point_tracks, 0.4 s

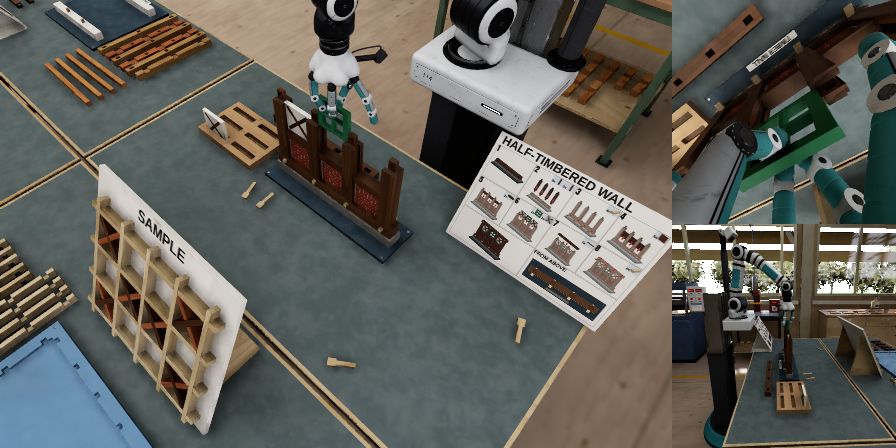R -3 -262 1018, 0 60 80, -68 59 -44, 7, tips 0 -9 146, 90 -30 145, 7 10 147, -7 10 147, -100 -33 140. Base. Camera 1007, -1 -59 -81
0: (333.4, 59.6, 0.922)
1: (337.6, 104.1, 1.024)
2: (329.6, 109.7, 1.012)
3: (0.000, -0.009, 0.146)
4: (0.090, -0.030, 0.145)
5: (0.007, 0.010, 0.147)
6: (-0.007, 0.010, 0.147)
7: (-0.100, -0.033, 0.140)
base: (0.000, 0.000, 0.000)

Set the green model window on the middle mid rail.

0: (335.3, 73.4, 0.953)
1: (337.0, 117.1, 1.051)
2: (331.1, 121.1, 1.042)
3: (0.000, 0.001, 0.140)
4: (0.090, -0.029, 0.145)
5: (-0.001, 0.002, 0.141)
6: (-0.001, 0.002, 0.141)
7: (-0.101, -0.032, 0.140)
